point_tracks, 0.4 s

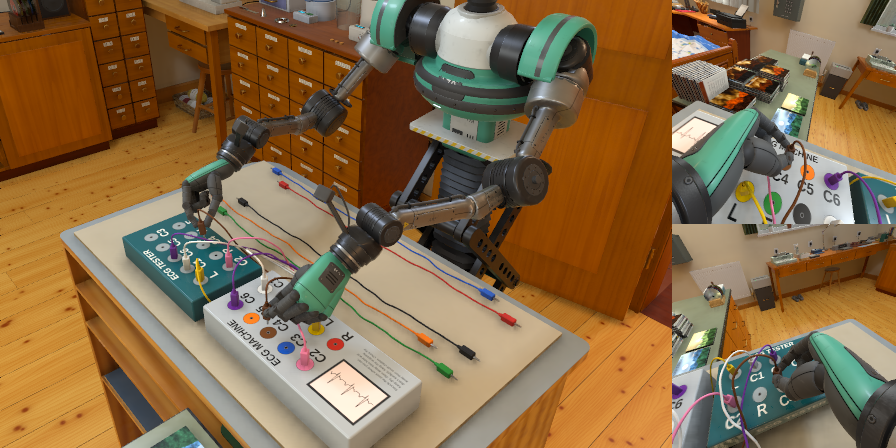R -272 -5 1227, 6 98 -19, -99 3 -12, 0, tips 18 36 124, 18 58 125, 7 45 62, -10 43 56, -22 42 51. L -104 137 990, -72 47 51, 22 -53 82, 0, tips 14 -36 124, 16 -57 125, 7 -45 63, -10 -43 56, -22 -42 51. Camera 1613, 2 -83 -55
0: (200.0, 163.7, 1.250)
1: (205.9, 220.4, 1.228)
2: (195.7, 220.7, 1.226)
3: (0.018, 0.036, 0.124)
4: (0.018, 0.058, 0.125)
5: (0.007, 0.045, 0.062)
6: (-0.010, 0.043, 0.056)
7: (-0.022, 0.042, 0.051)
10: (323.8, 275.8, 0.929)
11: (273.3, 303.0, 0.998)
12: (269.5, 310.9, 0.982)
13: (0.014, -0.036, 0.124)
14: (0.016, -0.057, 0.125)
15: (0.007, -0.045, 0.063)
16: (-0.010, -0.043, 0.056)
17: (-0.022, -0.042, 0.051)

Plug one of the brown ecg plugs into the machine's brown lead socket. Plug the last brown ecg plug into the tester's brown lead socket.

0: (199.9, 164.9, 1.251)
1: (205.8, 221.5, 1.230)
2: (195.7, 221.9, 1.227)
3: (0.022, 0.062, 0.112)
4: (0.020, 0.034, 0.113)
7: (-0.021, 0.042, 0.051)
10: (323.5, 277.9, 0.931)
11: (273.1, 305.2, 0.999)
12: (269.3, 313.1, 0.983)
13: (0.019, -0.063, 0.112)
14: (0.022, -0.031, 0.112)
